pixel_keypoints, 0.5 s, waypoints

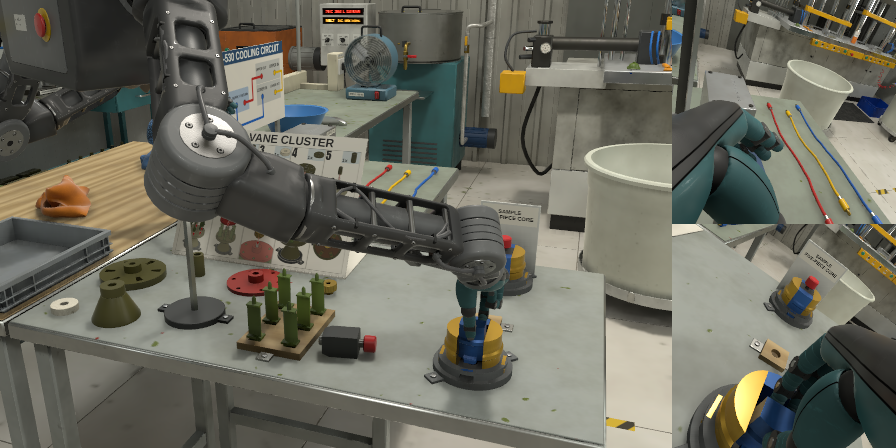R 208 152 1010, 5 90 43, 39 -42 82, 17, tips 15 29 124, 24 61 125, 6 61 125, -11 43 56. L -287 -278 1635, 73 67 -10, -41 33 -85, 96, tips 15 12 123, 21 -106 124, 4 -106 125, -13 -107 122. Camera 580, -1 -94 -34

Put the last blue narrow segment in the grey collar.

R639555506634665510636653498t503526490i498485494m500489495r500500500 L348283500370337500396324500
